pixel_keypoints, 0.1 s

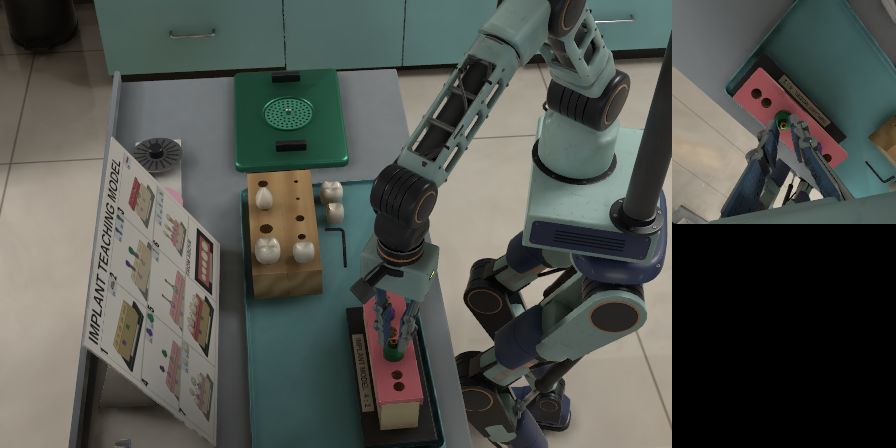R 86 163 1501, 0 71 70, -91 -30 29, 19. Camera 1318, 0 -71 -71

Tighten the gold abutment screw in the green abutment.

R561581501570662505544663497
